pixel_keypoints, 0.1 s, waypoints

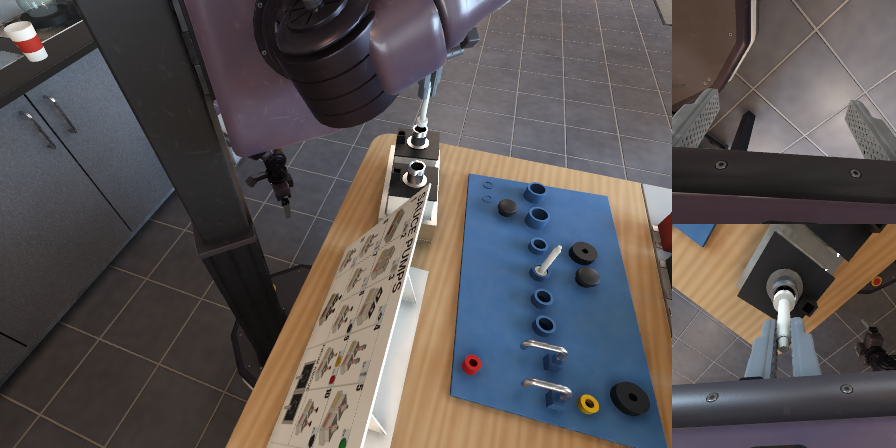R 192 -280 759, 4 62 78, -88 39 -27, 11. L -185 -74 1261, 3 62 78, -36 -72 59, 110. Base. Camera 1478, -3 -62 -78

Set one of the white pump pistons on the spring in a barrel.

R598227521592309517583314519 L441430499442449499452487499 B500500500
